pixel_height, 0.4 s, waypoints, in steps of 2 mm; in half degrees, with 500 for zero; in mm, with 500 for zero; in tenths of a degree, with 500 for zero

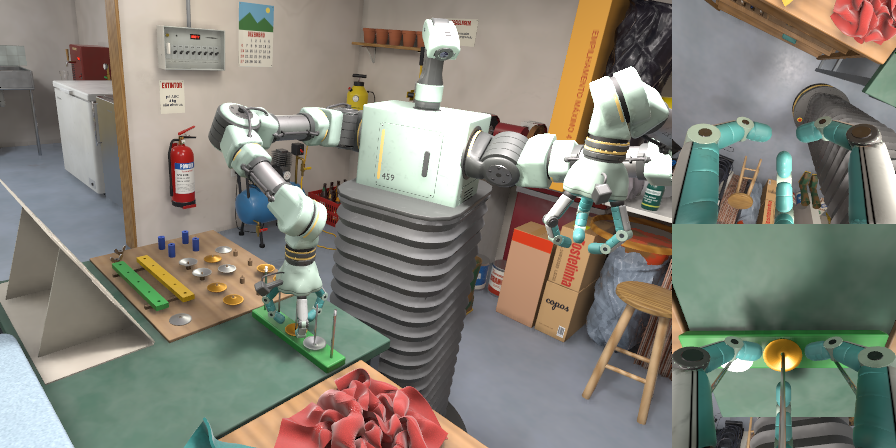R -38 557 845, 0 100 0, -23 0 97, 52, tips 0 -34 134, 29 17 135, -29 17 135. L 423 292 726, 0 100 0, -99 0 -11, 31, tips 0 23 132, 20 -12 133, -20 -12 133. Base. Camera 1410, 3 36 93, 100 -8 0

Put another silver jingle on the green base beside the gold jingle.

R295275481500500500499t500501499i499500499m501500499 L577246559500500500501t500500500i500500500m500500500 B500500500
